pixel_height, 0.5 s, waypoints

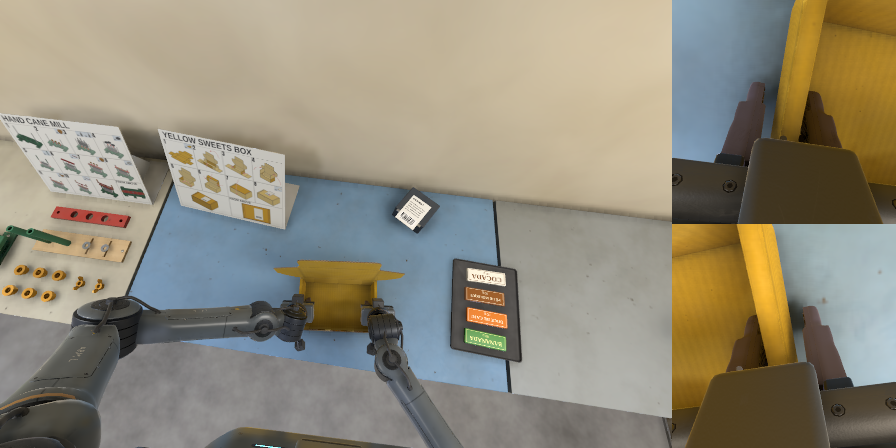R 122 919 67, 1 94 34, 100 0 -5, 31. L -112 919 80, 1 94 34, 100 0 -5, 32. Base. Camera 944, 0 93 36, 100 0 0

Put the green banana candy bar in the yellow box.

R383304122492500500527 L294297127506510492500
